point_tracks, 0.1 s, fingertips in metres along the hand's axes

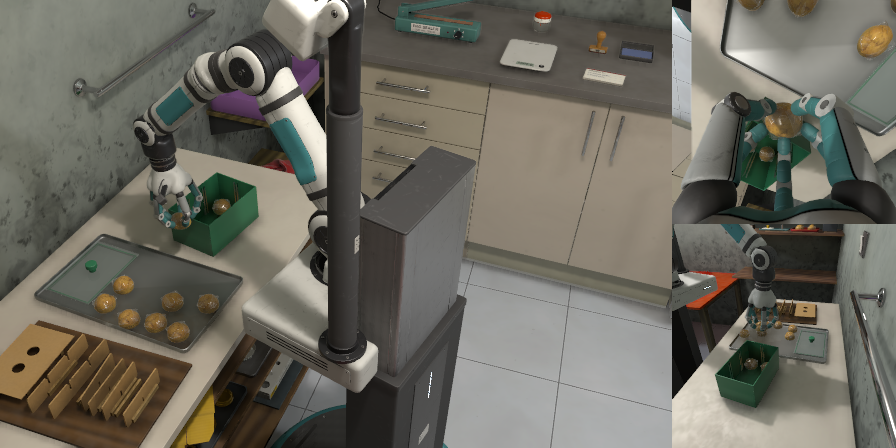R -387 -18 1747, 10 80 59, -62 -42 67, 42, tips 0 -29 147, 26 -9 146, 18 23 147, -17 23 147, -27 -9 147. Base. Camera 1223, 0 -79 -62
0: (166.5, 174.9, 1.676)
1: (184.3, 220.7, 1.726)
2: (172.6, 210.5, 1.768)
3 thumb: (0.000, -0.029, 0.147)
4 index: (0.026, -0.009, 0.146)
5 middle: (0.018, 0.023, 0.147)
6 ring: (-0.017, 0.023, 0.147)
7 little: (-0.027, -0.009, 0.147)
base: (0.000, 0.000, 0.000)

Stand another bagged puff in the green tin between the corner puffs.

0: (175.3, 161.9, 1.709)
1: (193.3, 206.1, 1.761)
2: (186.1, 198.7, 1.796)
3 thumb: (0.000, -0.024, 0.146)
4 index: (0.023, -0.008, 0.145)
5 middle: (0.014, 0.019, 0.145)
6 ring: (-0.014, 0.019, 0.145)
7 little: (-0.022, -0.007, 0.145)
